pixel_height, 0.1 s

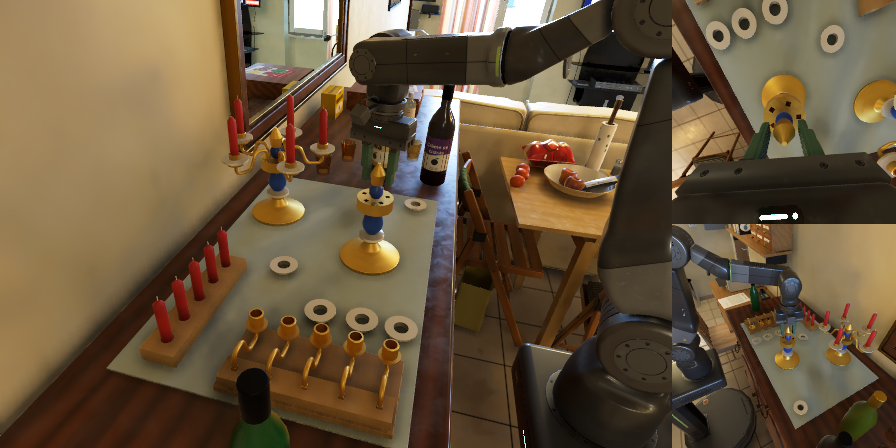R 98 363 738, 0 100 0, -86 0 50, 39. Base. Camera 563, 2 54 84, 100 -4 0

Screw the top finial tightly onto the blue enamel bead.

R377175200500448500500
